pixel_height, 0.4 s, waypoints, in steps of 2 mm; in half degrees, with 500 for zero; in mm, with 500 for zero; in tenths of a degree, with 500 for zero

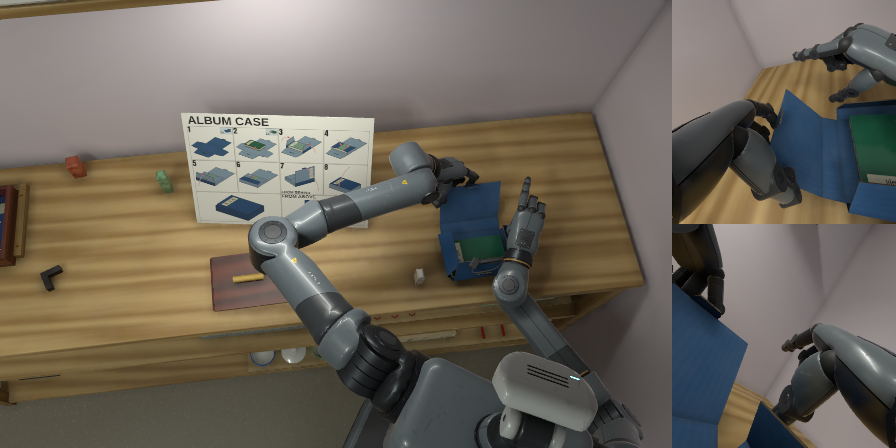R 446 1342 605, 29 50 82, 16 -87 47, 68, tips 17 -11 122, 29 103 124, 6 44 75, -13 40 67. L 285 1358 630, 18 96 -23, -79 -1 -62, 28, tips 18 -16 108, 27 -76 109, 6 -44 75, -13 -41 67. Base. Camera 2209, 0 93 38, 100 0 0

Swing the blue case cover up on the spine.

R524202431500501499503t500498500i500501499m500500500r500500500 L459206422515500515499t499500500i500499500m500500501r500500499 B500500500
